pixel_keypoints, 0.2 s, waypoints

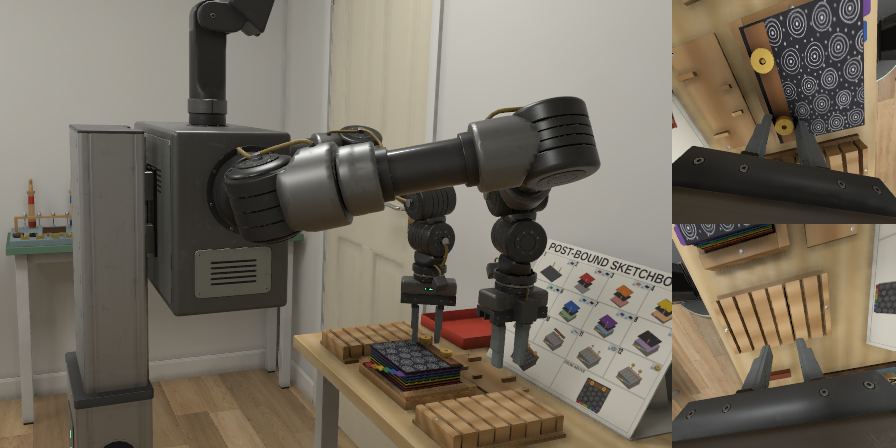R 291 228 1174, -4 98 18, 92 -4 40, 34. L 186 232 1434, -3 99 17, -99 -5 10, 34. Base. Camera 544, 3 -98 -17

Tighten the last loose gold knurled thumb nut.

R676598501 L591581500577667490599663509 B501500500
